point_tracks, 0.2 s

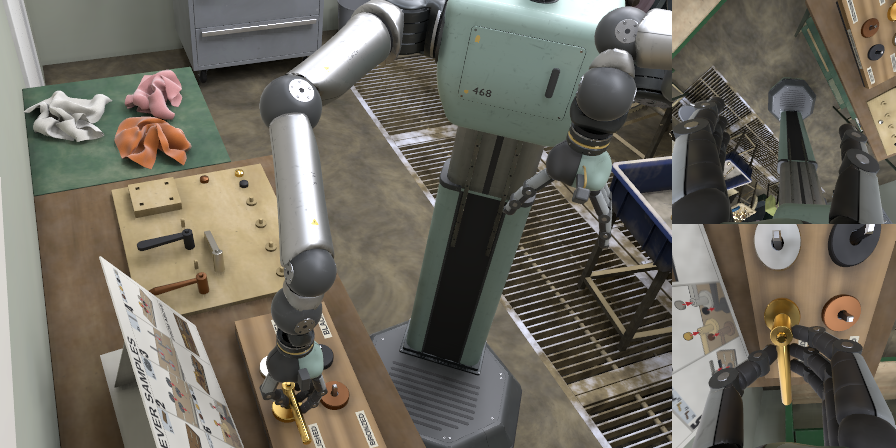R -74 298 1214, -7 73 68, 93 -19 30, 9, tips 0 -15 144, 23 17 146, 0 12 147, -23 12 146. L 354 -9 1123, -6 73 68, -95 -25 18, 126, tips 0 76 145, 23 -74 147, 0 -74 147, -23 -74 147. Base. Camera 1160, 6 -73 -68
0: (293.7, 353.8, 1.133)
1: (283.6, 398.4, 1.210)
2: (300.0, 393.8, 1.219)
3: (0.000, -0.015, 0.144)
4: (0.023, 0.017, 0.146)
5: (0.000, 0.012, 0.147)
6: (-0.023, 0.012, 0.146)
10: (579.9, 157.4, 1.041)
11: (511.6, 205.8, 1.136)
12: (604.1, 228.9, 1.109)
13: (0.000, 0.076, 0.145)
14: (0.023, -0.074, 0.147)
15: (0.000, -0.074, 0.147)
16: (-0.023, -0.074, 0.147)
base: (0.000, 0.000, 0.000)

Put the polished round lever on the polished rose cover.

0: (293.3, 356.8, 1.140)
1: (286.0, 400.2, 1.218)
2: (297.0, 397.2, 1.224)
3: (0.000, 0.005, 0.135)
4: (0.023, 0.005, 0.142)
5: (0.000, -0.002, 0.141)
6: (-0.023, 0.000, 0.141)
10: (579.8, 157.3, 1.041)
11: (511.6, 205.6, 1.136)
12: (604.0, 228.8, 1.109)
